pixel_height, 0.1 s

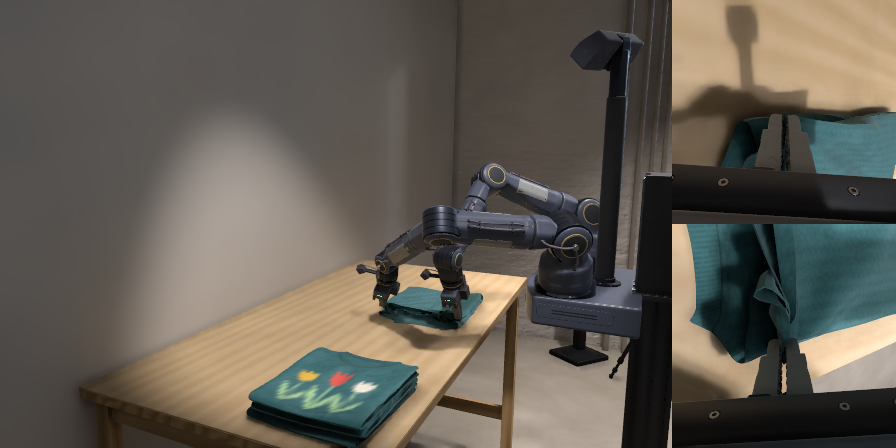R 384 561 1727, 25 90 37, 44 -44 78, 4. L 158 559 1851, -2 79 61, 40 -55 73, 4. Base. Camera 604, 0 16 99, 100 0 0

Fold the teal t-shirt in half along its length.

R457317032502500499515 L382304034501500500515 B500500500
